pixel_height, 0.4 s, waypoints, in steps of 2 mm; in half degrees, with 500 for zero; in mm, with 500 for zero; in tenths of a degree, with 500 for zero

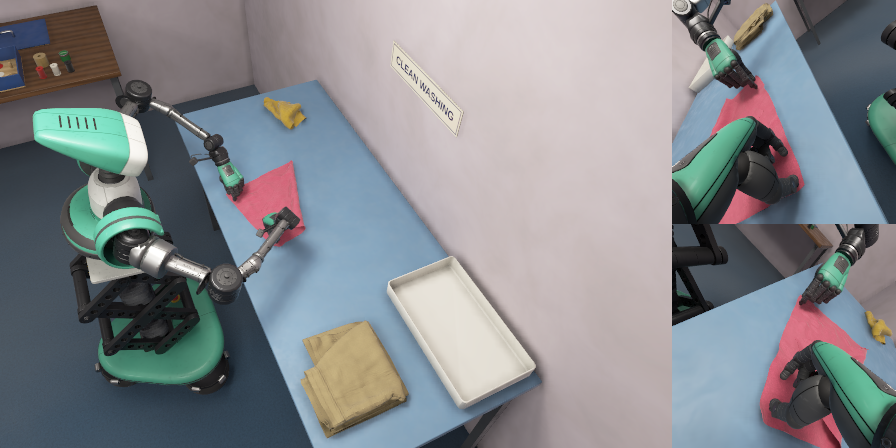R -201 1501 1166, 1 100 -1, -59 1 81, 17, tips 15 25 124, 15 70 125, 6 43 74, -10 40 66, -22 39 59. L -381 1505 1373, 0 100 0, -61 0 79, 17, tips 15 -24 124, 15 -69 125, 7 -44 75, -10 -40 66, -22 -39 59. Base. Camera 2320, 2 77 63, 100 -2 0

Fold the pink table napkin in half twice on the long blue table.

R272238409500500500501t500499500i500500500m500500500r500500500l500500500 L231195406500500500501t500500500i500500500m500500500r500500500l500500500 B500500500
